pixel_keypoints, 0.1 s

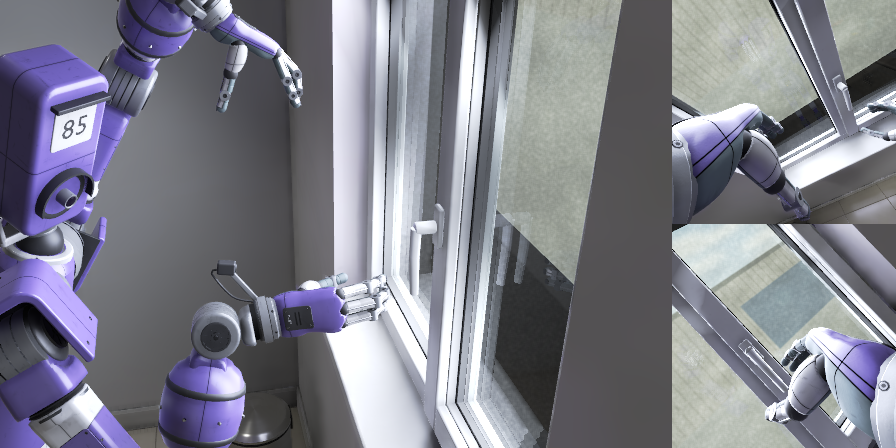R 35 86 1002, 66 -27 70, 74 5 -67, 62, tips 15 9 125, 21 86 126, 4 86 125, -13 83 122. L -122 -193 1062, 1 90 43, -96 12 -24, 96, tips 15 12 123, 21 -106 124, 4 -106 125, -13 -107 122. Camera 1799, -1 -90 -43

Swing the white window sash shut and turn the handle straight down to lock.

R466625500493578510551588489t501482499i500516500m500519500r500518500 L418201500
